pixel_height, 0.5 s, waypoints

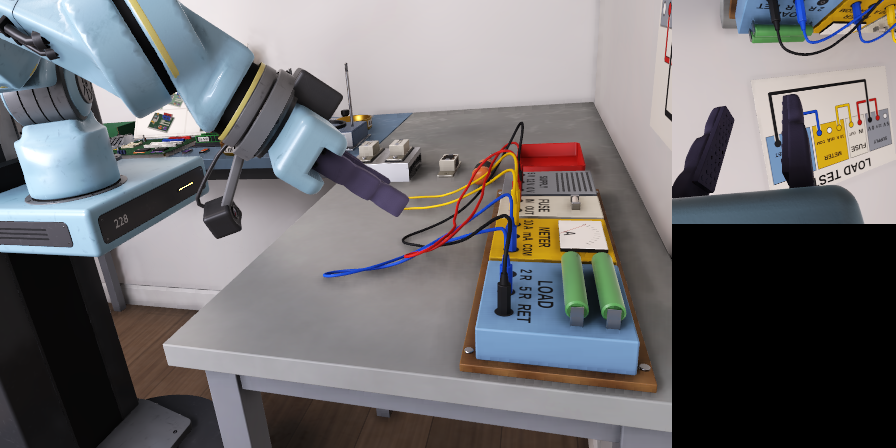R 15 121 402, 76 64 13, -17 1 98, 40. Base. Camera 296, -4 35 93, 99 12 0

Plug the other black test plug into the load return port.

R366173184500500500500 B500500500
